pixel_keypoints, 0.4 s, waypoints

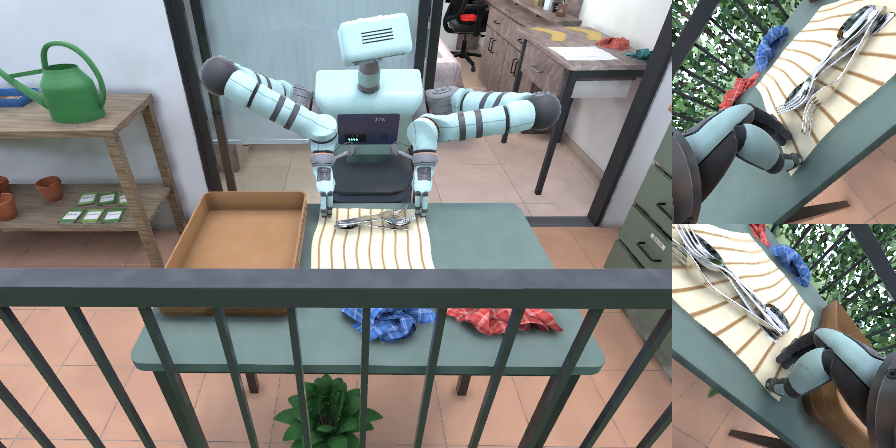R -21 -38 1128, 3 81 59, -4 59 -80, 24, tips 13 21 105, 17 58 106, 4 58 105. L 215 -38 1118, 2 80 59, 4 -59 80, 23, tips 13 -21 105, 17 -57 106, 4 -57 105. Base. Camera 1468, -2 -81 -59

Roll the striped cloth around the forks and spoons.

R489419501t500500499i500500499m500500500 L585419501580470504581487498t500499500i500500500m500500500
